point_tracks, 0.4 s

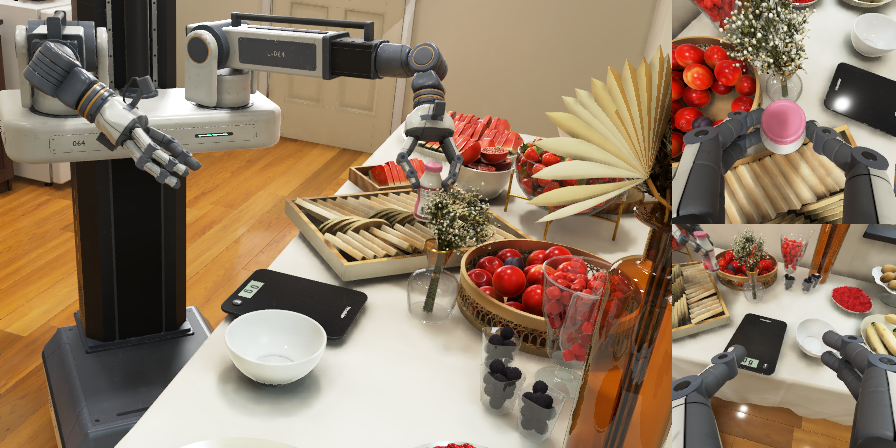R -236 -87 1169, 79 60 10, -7 25 -97, 77, tips 0 -48 146, 12 47 147, -12 47 147. L 174 -77 1389, -2 95 -30, -100 -5 -8, 37, tips 0 28 145, 12 -25 146, -12 -27 146. Camera 1437, 8 -91 -41
0: (118.7, 119.4, 1.158)
1: (190.4, 161.6, 1.216)
2: (173.6, 172.9, 1.122)
3: (0.000, -0.048, 0.146)
4: (0.012, 0.047, 0.147)
5: (-0.012, 0.047, 0.147)
10: (428.3, 121.6, 1.426)
11: (414.3, 180.3, 1.387)
12: (444.6, 181.9, 1.391)
13: (0.000, 0.028, 0.145)
14: (0.012, -0.025, 0.146)
15: (-0.012, -0.027, 0.146)

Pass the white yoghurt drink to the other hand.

0: (158.8, 139.4, 1.180)
1: (228.2, 175.7, 1.245)
2: (215.0, 194.4, 1.153)
3: (0.000, -0.049, 0.145)
10: (388.6, 127.2, 1.375)
11: (370.8, 187.6, 1.339)
12: (394.4, 190.0, 1.338)
13: (0.000, 0.017, 0.142)
14: (0.012, -0.017, 0.145)
15: (-0.012, -0.018, 0.144)
